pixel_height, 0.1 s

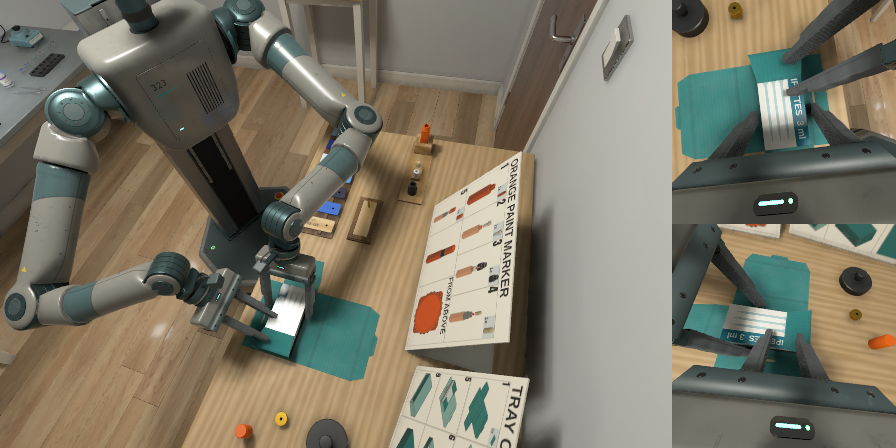R -250 816 236, 59 78 -20, -31 -1 -95, 43. L -206 839 287, -13 91 -40, -95 0 30, 100. Base. Camera 867, -9 84 53, 99 10 0

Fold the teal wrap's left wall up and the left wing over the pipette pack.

R267326042502500501501 L286297062503500499500 B500500500
